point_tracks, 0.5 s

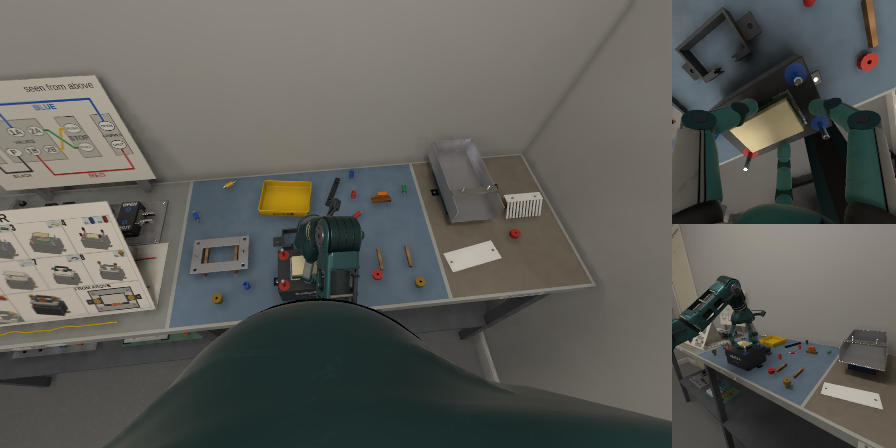R -38 90 745, 0 52 86, 59 69 -41, 68, tips 0 -43 152, 36 21 152, -37 21 152. Base. Camera 1648, 0 -52 -86
0: (316.7, 236.4, 0.642)
1: (308.9, 247.0, 0.763)
2: (330.0, 274.2, 0.727)
3: (0.000, -0.043, 0.152)
4: (0.036, 0.021, 0.152)
5: (-0.037, 0.021, 0.152)
base: (0.000, 0.000, 0.000)

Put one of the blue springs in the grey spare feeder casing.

0: (310.9, 217.0, 0.631)
1: (305.4, 230.3, 0.750)
2: (323.1, 252.1, 0.724)
3: (0.000, -0.034, 0.152)
4: (0.028, 0.016, 0.152)
5: (-0.028, 0.016, 0.152)
